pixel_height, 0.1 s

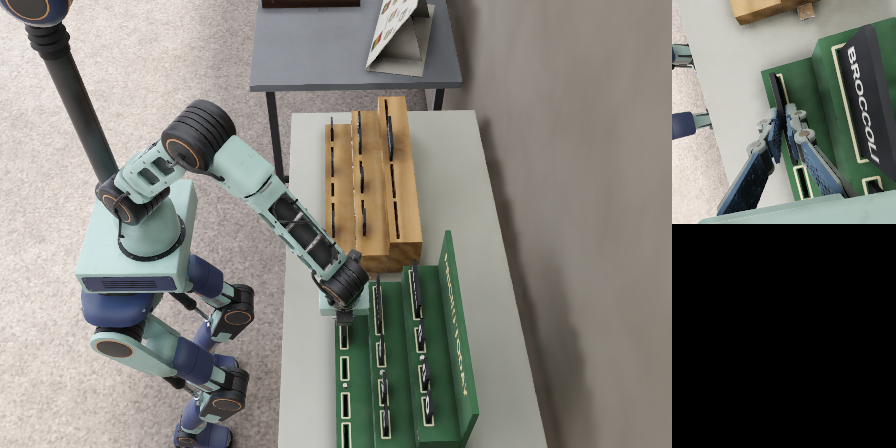R 3 1221 699, 0 95 30, 100 0 1, 8. Base. Camera 1310, -1 79 61, 100 1 0

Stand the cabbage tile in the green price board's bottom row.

R343313089500500500512 B500500500
